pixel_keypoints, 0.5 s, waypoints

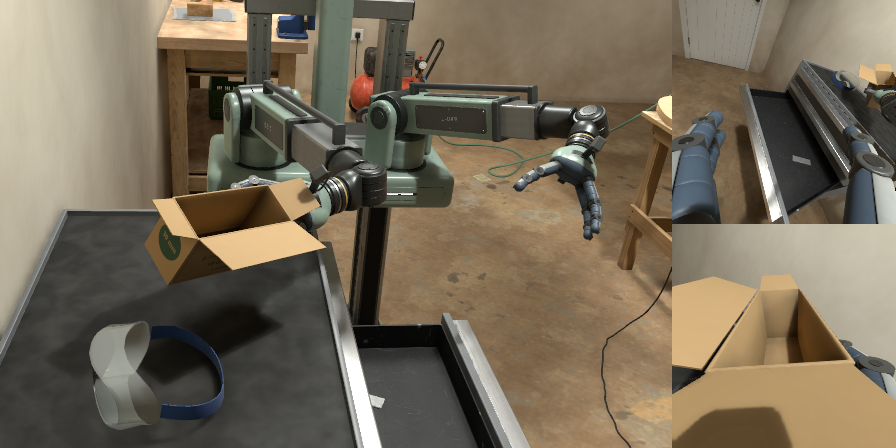R -138 0 1053, -79 27 -56, -52 -78 36, 69, tips 0 -45 145, 12 41 147, -12 41 147. L 391 -30 1256, -46 68 -57, -84 -53 4, 126, tips 0 75 145, 12 -74 147, -12 -74 147. Camera 1575, 7 -89 -46

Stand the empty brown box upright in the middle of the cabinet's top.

R441480474382546481360507497t500515498i500488499m500488499 L736409500
